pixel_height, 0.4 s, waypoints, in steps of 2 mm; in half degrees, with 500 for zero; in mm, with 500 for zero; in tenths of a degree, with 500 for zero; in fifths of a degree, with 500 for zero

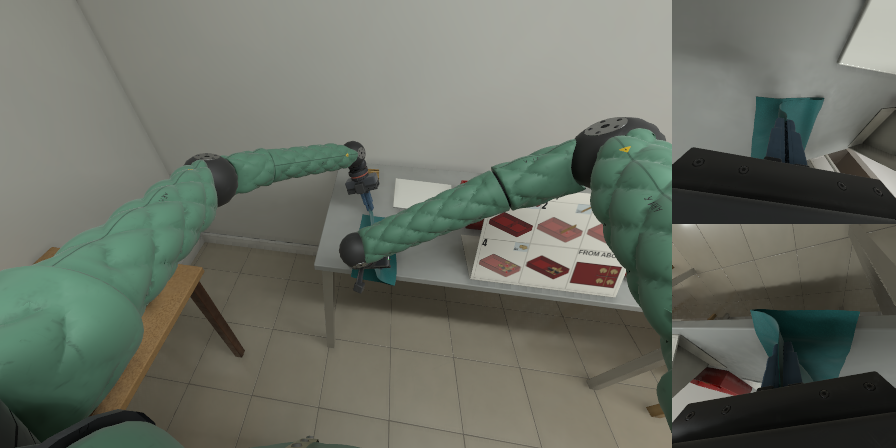R 132 725 510, 39 84 37, -92 35 19, 2. L 125 710 764, 33 89 -32, 90 -40 -18, 2. Base. Head 9 46. Camera 1566, 0 72 69, 100 0 0

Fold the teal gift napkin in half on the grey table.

R373268412497500487522 L365211414499500492522 B500500500 E500500
